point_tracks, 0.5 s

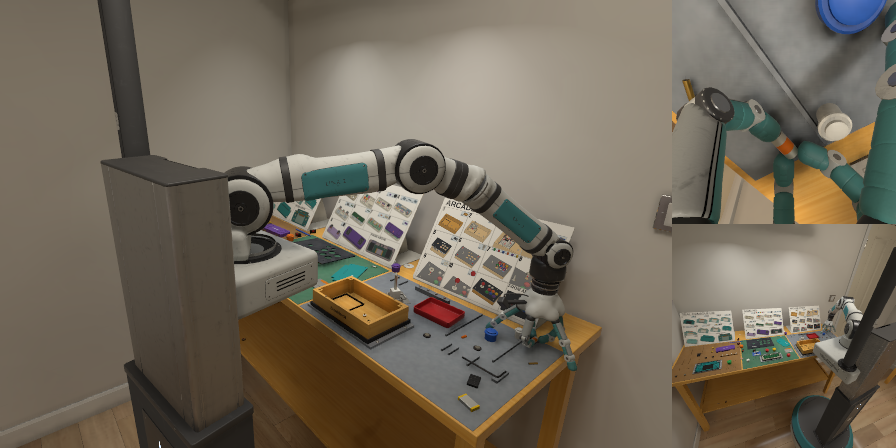R 503 302 1024, -1 95 32, 77 -19 61, 22, tips 0 -19 132, 105 -34 136, 11 16 132, -11 15 132, -104 -34 137. Base. Camera 1465, 1 -95 -31
0: (540.9, 299.7, 0.986)
1: (528.8, 344.7, 1.011)
2: (536.7, 338.5, 1.037)
3: (0.000, -0.019, 0.132)
4: (0.105, -0.034, 0.136)
5: (0.011, 0.016, 0.132)
6: (-0.011, 0.015, 0.132)
7: (-0.104, -0.034, 0.137)
base: (0.000, 0.000, 0.000)

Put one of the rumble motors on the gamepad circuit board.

0: (542.1, 292.3, 0.980)
1: (530.3, 337.6, 1.006)
2: (537.7, 332.0, 1.030)
3: (0.000, -0.018, 0.131)
4: (0.102, -0.034, 0.137)
5: (0.011, 0.015, 0.131)
6: (-0.010, 0.014, 0.131)
7: (-0.101, -0.033, 0.138)
